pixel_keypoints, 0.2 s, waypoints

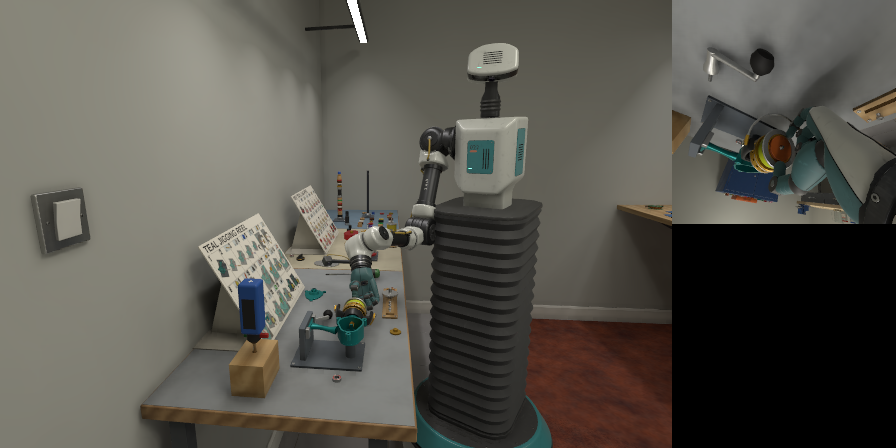R 55 220 1009, -11 25 -96, 20 95 22, 25, tips 16 19 106, 17 73 108, 7 45 64, -10 42 57, -22 41 52. Base. Camera 1300, -2 -98 -21

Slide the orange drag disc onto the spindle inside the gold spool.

R522595504519613505522633503t500505500i500495500m499499510r500498509l500498508
